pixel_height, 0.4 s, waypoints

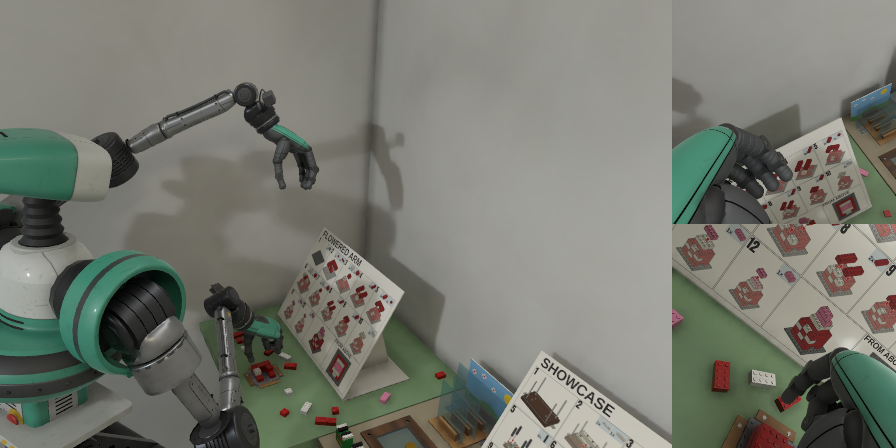R -153 827 1125, 1 100 4, 87 -3 50, 38, tips 15 11 124, 15 83 125, 6 44 69, -10 41 61, -22 40 56. L -79 379 1146, 5 94 -35, -91 -10 -40, 45, tips 15 -17 124, 21 -77 125, 4 -77 125, -13 -77 122, -28 -80 109. Base. Camera 878, 1 38 92, 100 -3 0

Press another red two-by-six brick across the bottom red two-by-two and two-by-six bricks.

R272348059503500495500t499500500i500500500m500499505r500500502l500501502 L294182500500500500501t500500500i500500500m500500500l500500500 B500500500
